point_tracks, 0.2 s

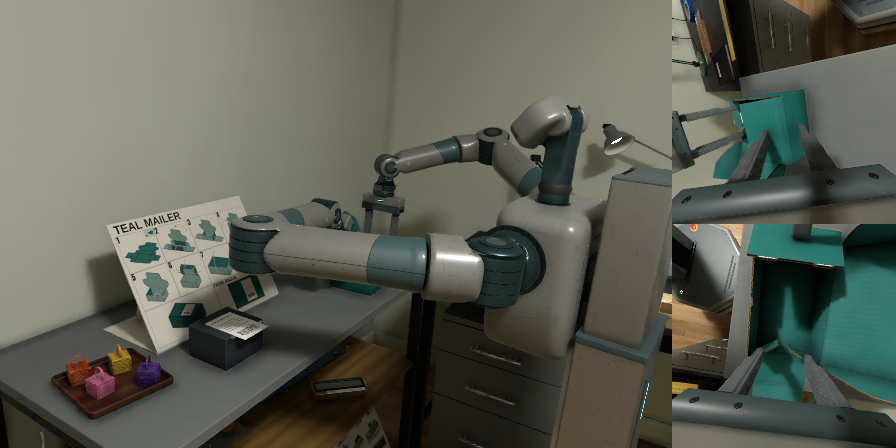R 138 70 1665, -8 97 23, -87 -19 46, 73. L 38 112 1483, 27 53 80, -38 82 -42, 54. Camera 1369, 5 -96 -27
0: (381.6, 208.4, 1.637)
1: (390.9, 247.6, 1.644)
2: (364.8, 241.7, 1.687)
10: (337.4, 240.9, 1.387)
11: (343.6, 273.0, 1.468)
12: (353.0, 251.0, 1.499)

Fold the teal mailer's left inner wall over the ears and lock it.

0: (381.2, 212.9, 1.642)
1: (391.1, 251.9, 1.648)
2: (364.8, 246.3, 1.691)
10: (341.8, 233.5, 1.417)
11: (344.3, 272.2, 1.475)
12: (355.7, 252.4, 1.521)
